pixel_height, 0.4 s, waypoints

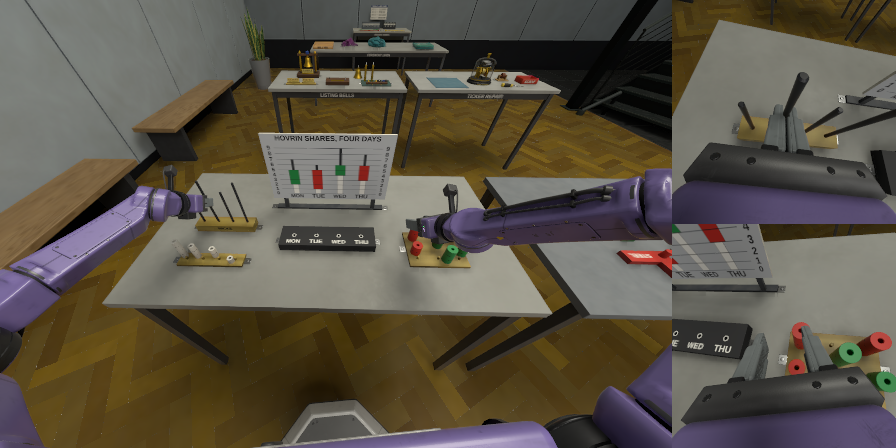R 246 479 468, -18 64 75, 97 0 24, 48. L -424 483 564, 5 63 77, 100 0 -6, 6. Base. Head -4 46. Camera 608, 0 72 69, 100 0 0

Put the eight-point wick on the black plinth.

R422225106495514499500 L211199169500504500494 B500500500
